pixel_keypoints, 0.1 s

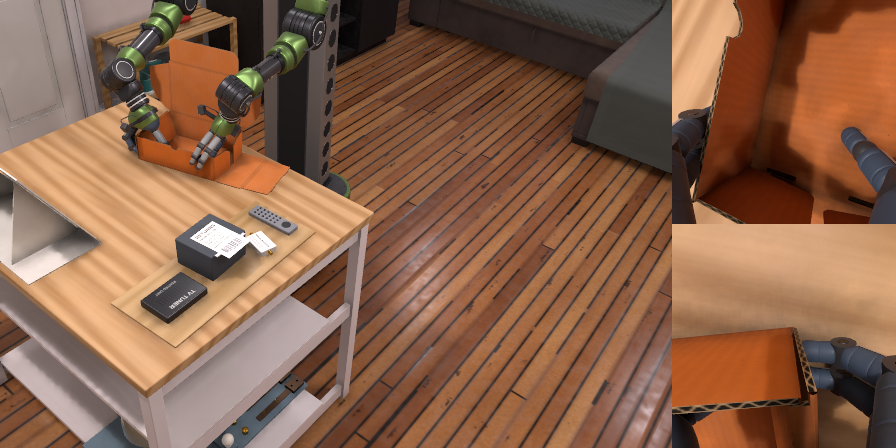R -541 -199 1856, -9 82 57, -92 -28 26, 25, tips 0 -23 129, 12 19 130, -12 20 130. L -363 -185 1802, -53 76 38, 21 -31 93, 98, tips 0 59 145, 12 -55 147, -12 -57 146. Base. Camera 1051, 6 -78 -63

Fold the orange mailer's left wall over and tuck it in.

R308339500316398501306393500t500503499i500498500m500498500 L391352506378399502362411506t500501501i500500500m500502500 B500500500
